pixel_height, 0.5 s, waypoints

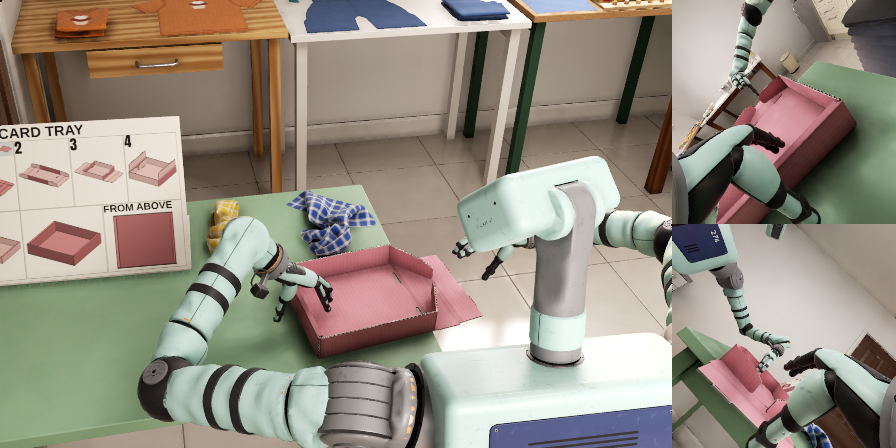R 292 921 1198, -69 67 -26, -63 -74 -23, 81, tips 13 -10 103, 18 89 104, 4 90 106. L -34 943 1076, 0 100 1, -93 0 -36, 81, tips 12 8 104, 18 -87 105, 4 -88 106. Base. Camera 972, 2 57 82, 100 -3 0

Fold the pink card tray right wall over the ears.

R472265047500500500485t500512501i500488501m500488500 L302293069t500503500i500497499m500499500 B500500500
